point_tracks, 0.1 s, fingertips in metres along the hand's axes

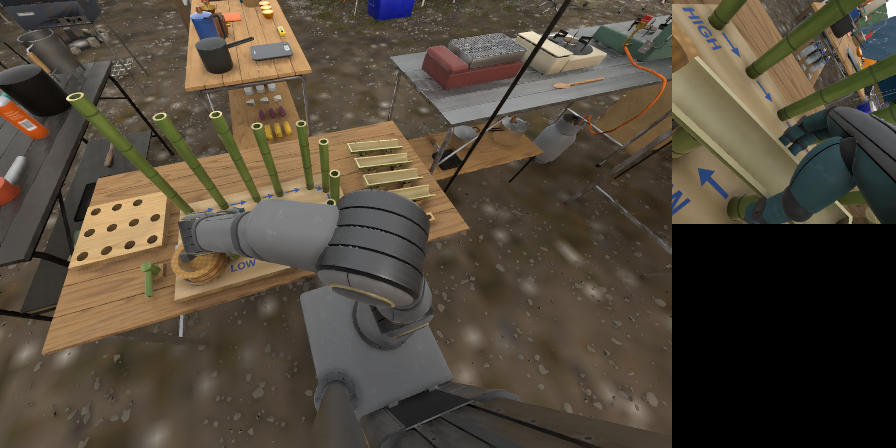R -241 21 595, 15 47 87, -30 -82 49, 58, tips 12 2 104, 19 72 106, 3 73 106. Base. Head -17 59. Camera 653, 0 -52 -85
0: (217.2, 206.9, 0.491)
1: (246.0, 243.6, 0.576)
2: (243.0, 219.0, 0.615)
3 thumb: (0.012, 0.002, 0.104)
4 index: (0.019, 0.072, 0.106)
5 middle: (0.003, 0.073, 0.106)
base: (0.000, 0.000, 0.000)
head: (-0.299, 1.026)

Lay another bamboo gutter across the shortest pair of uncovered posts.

0: (217.2, 206.9, 0.491)
1: (246.0, 243.9, 0.576)
2: (243.0, 218.7, 0.615)
3 thumb: (0.012, 0.003, 0.104)
4 index: (0.018, 0.076, 0.105)
5 middle: (0.003, 0.075, 0.106)
head: (-0.296, 1.027)
